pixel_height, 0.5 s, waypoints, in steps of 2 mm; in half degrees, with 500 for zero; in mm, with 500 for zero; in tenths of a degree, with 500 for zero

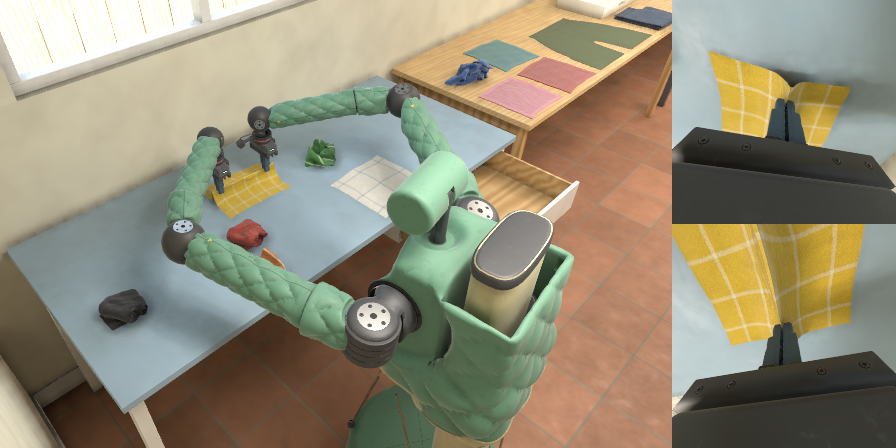R -274 1180 1672, 0 100 0, -67 0 74, 2. L -424 1180 1538, 0 100 0, -67 0 74, 2. Base. Camera 2031, -1 66 75, 100 1 0

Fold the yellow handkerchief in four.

R264150461500500500498 L217172462500500500498 B500500500
